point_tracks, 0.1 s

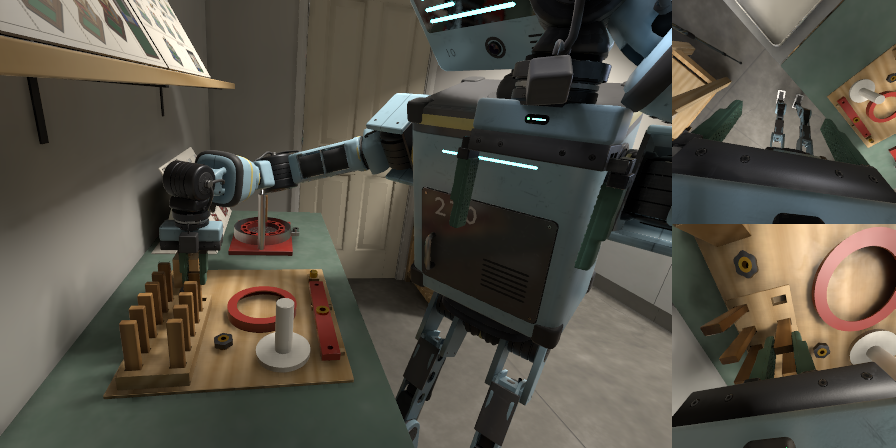R -296 113 741, -9 94 34, 98 3 19, 23. L 176 8 347, -8 94 34, -69 -30 66, 110. Base. Camera 494, 8 -94 -34
0: (191.1, 223.2, 0.701)
1: (182.7, 276.9, 0.737)
2: (204.5, 276.9, 0.745)
10: (549.6, 102.7, 0.307)
11: (454.4, 213.2, 0.390)
12: (592.4, 255.4, 0.304)
base: (0.000, 0.000, 0.000)

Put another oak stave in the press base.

0: (191.0, 221.8, 0.700)
1: (188.5, 275.7, 0.738)
2: (198.6, 275.6, 0.742)
